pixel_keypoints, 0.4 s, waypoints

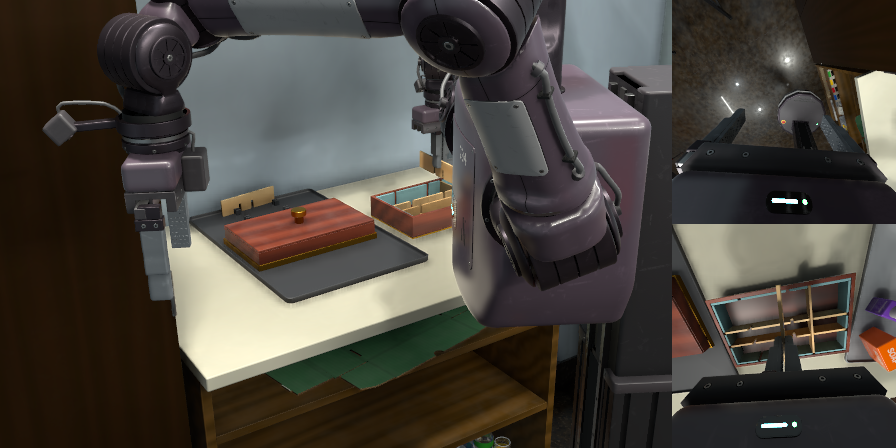R 218 -132 1751, 3 92 38, 89 -20 41, 3. L -166 36 840, 4 92 39, -2 -38 92, 110. Base. Camera 682, -4 -92 -39

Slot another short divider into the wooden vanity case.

R612342506608425507614423506 L321382501345514501324596501 B500500500
